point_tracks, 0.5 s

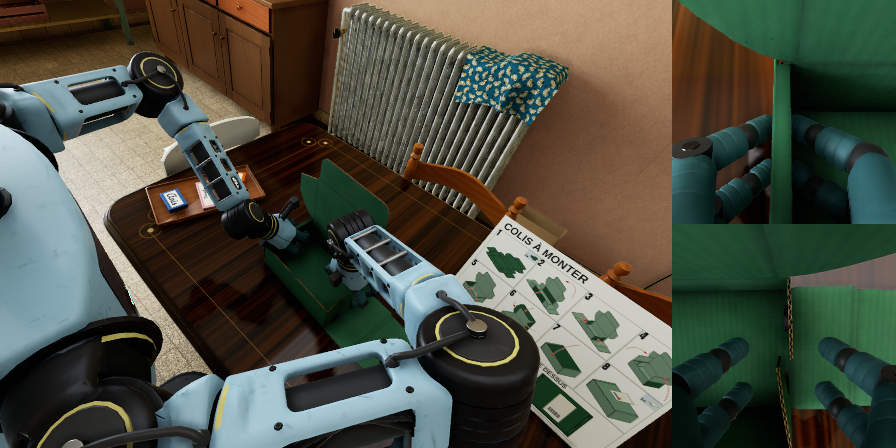R 36 138 744, 4 55 83, 66 61 -44, 47, tips 19 -32 131, 19 32 131, -19 32 131, -19 -32 130. L -96 34 900, 42 20 89, 66 60 -45, 3, tips 18 8 129, 19 -11 129, -19 -11 128, -19 9 126. Base. Camera 715, 13 -68 -72
0: (351.7, 261.0, 0.644)
1: (341.2, 275.9, 0.758)
2: (362.3, 297.5, 0.729)
3: (0.019, -0.032, 0.131)
4: (0.019, 0.032, 0.131)
5: (-0.019, 0.032, 0.131)
6: (-0.019, -0.032, 0.130)
10: (271.5, 227.6, 0.793)
11: (301.0, 238.8, 0.895)
12: (295.6, 233.4, 0.905)
13: (0.018, 0.008, 0.129)
14: (0.019, -0.011, 0.129)
15: (-0.019, -0.011, 0.128)
16: (-0.019, 0.009, 0.126)
base: (0.000, 0.000, 0.000)

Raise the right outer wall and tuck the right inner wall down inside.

0: (427.1, 302.4, 0.582)
1: (386.6, 294.4, 0.695)
2: (407.9, 321.2, 0.689)
4: (0.019, 0.033, 0.131)
5: (-0.019, 0.033, 0.131)
6: (-0.019, -0.032, 0.131)
10: (260.0, 210.9, 0.814)
11: (291.0, 223.2, 0.914)
12: (286.4, 219.0, 0.924)
13: (0.018, -0.013, 0.116)
14: (0.019, 0.018, 0.110)
15: (-0.019, 0.018, 0.111)
16: (-0.019, -0.012, 0.114)
